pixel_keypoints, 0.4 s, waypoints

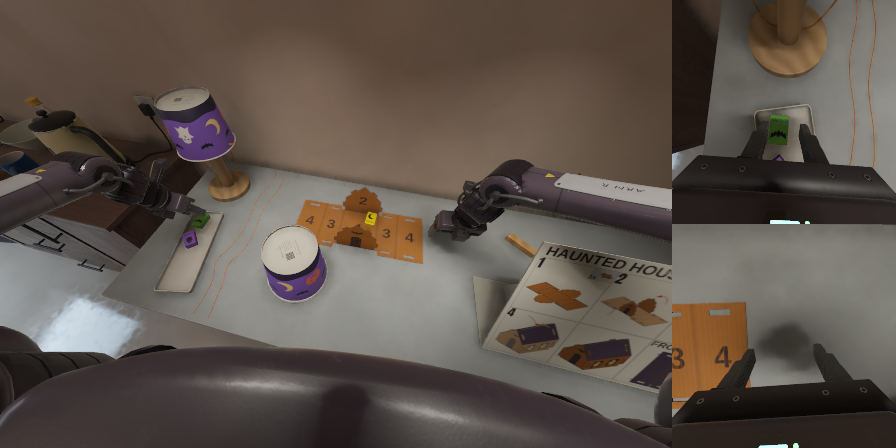R 336 32 684, 7 36 93, 99 11 -12, 80. L -443 -43 701, 11 19 98, 97 20 -14, 41. Base. Camera 617, 0 -58 -81

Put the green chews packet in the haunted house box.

L323463508365483506348477506 B500500500
